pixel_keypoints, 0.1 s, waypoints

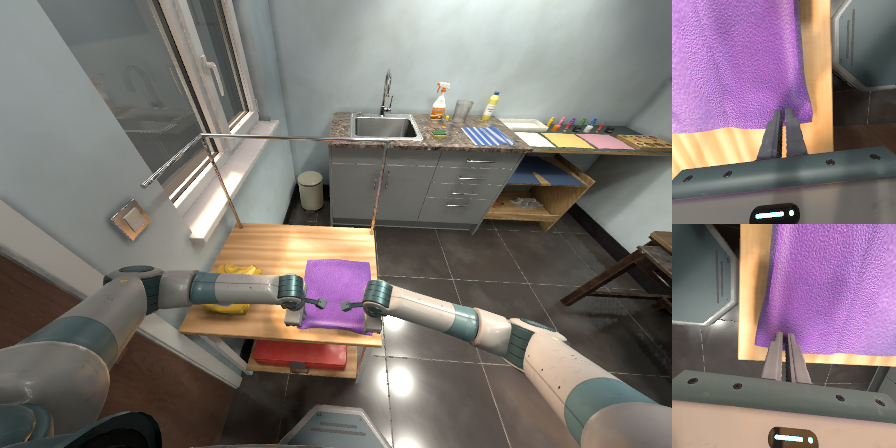R 112 344 799, 1 59 80, 7 -80 59, 7. L -122 330 813, 1 59 81, -7 81 -59, 7. Base. Head 4 45. Camera 1629, 0 -71 -71

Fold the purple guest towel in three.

R535650461531671460531653470 L458641460462663459464645468 B500500500 E500504
